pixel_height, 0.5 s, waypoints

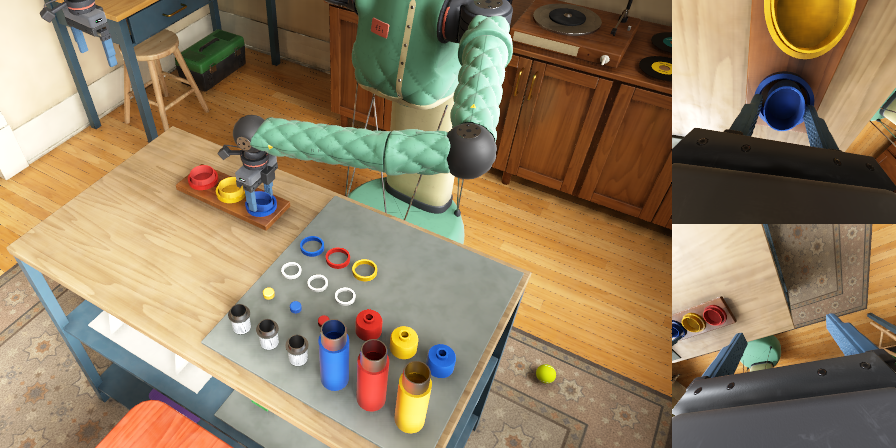R -623 752 1377, 0 100 0, -80 0 60, 110. L -207 1031 1125, 0 100 0, 52 0 85, 58. Base. Camera 1080, -1 71 71, 100 1 0

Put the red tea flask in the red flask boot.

R096053328500500500500 L259195060499500500519 B500500500
